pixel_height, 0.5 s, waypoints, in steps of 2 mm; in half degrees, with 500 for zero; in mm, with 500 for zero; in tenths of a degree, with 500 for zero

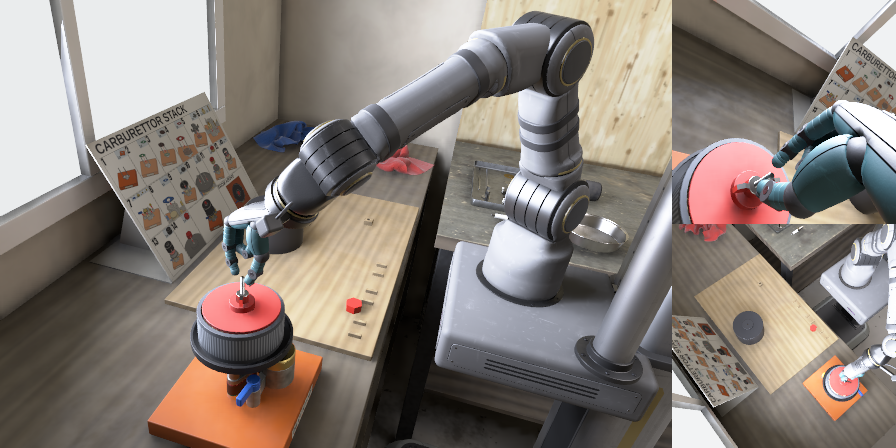R -86 372 510, -9 99 -10, -75 -1 66, 7, tips 13 25 104, 13 53 105, 5 36 62. Base. Camera 1430, 4 49 87, 100 -9 0

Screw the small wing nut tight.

R242275526499502500503t500498500i499502501m500500501 B500500500
